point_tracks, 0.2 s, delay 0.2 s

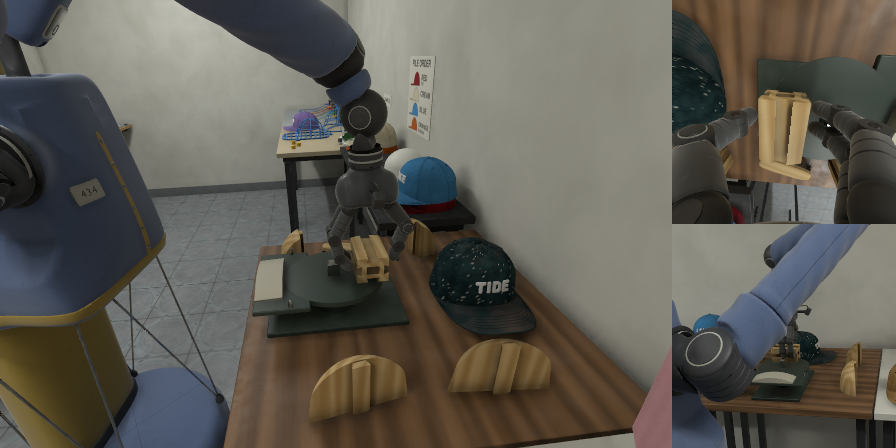R 66 59 690, 8 90 43, -99 12 -7, 70, tips 0 -47 176, 15 45 178, -15 45 178. Base. Camera 469, -3 -90 -42
0: (366.4, 195.6, 0.639)
1: (391.8, 250.5, 0.693)
2: (346.1, 256.4, 0.687)
3: (0.000, -0.047, 0.176)
4: (0.015, 0.045, 0.178)
5: (-0.015, 0.045, 0.178)
base: (0.000, 0.000, 0.000)

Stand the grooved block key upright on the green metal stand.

0: (363.4, 190.3, 0.674)
1: (390.2, 247.8, 0.707)
2: (344.8, 253.2, 0.700)
4: (0.015, 0.046, 0.178)
5: (-0.015, 0.046, 0.178)
